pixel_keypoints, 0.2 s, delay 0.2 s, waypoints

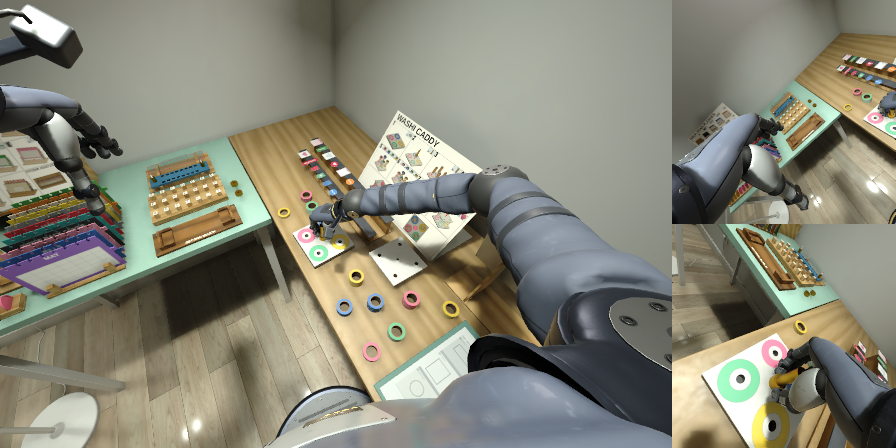R -43 33 844, 0 62 79, -83 -44 34, 16, tips 14 29 125, 24 61 126, 6 58 125, -10 40 62, -21 39 56. L -307 -65 346, 0 62 79, 34 74 -58, 96, tips 15 12 123, 21 -106 124, 4 -106 125, -13 -107 122, -28 -104 102. Base. Head -20 52. Camera 728, 0 -61 -79

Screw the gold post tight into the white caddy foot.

R484477500488517502483511498t501515496i499490497m500494497r500500496l500500497 L180283497 E501500
